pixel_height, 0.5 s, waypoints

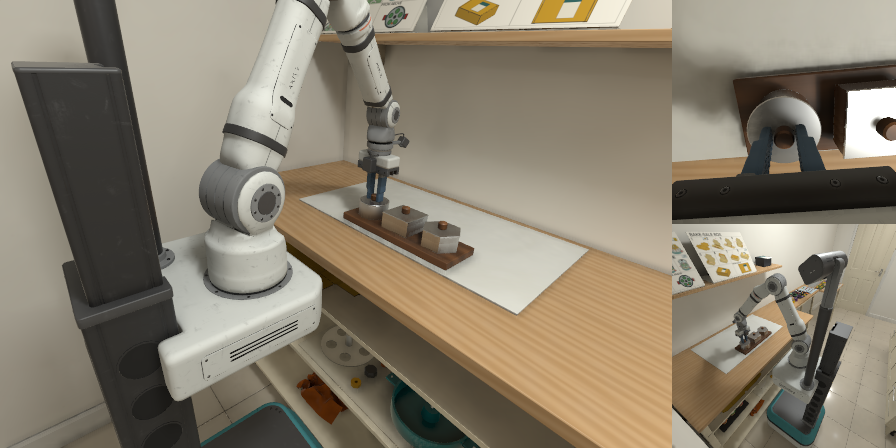R 126 349 927, 0 100 0, 65 0 -76, 25. Base. Camera 433, 2 43 90, 100 -4 0

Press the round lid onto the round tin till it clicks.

R366175148500500500550
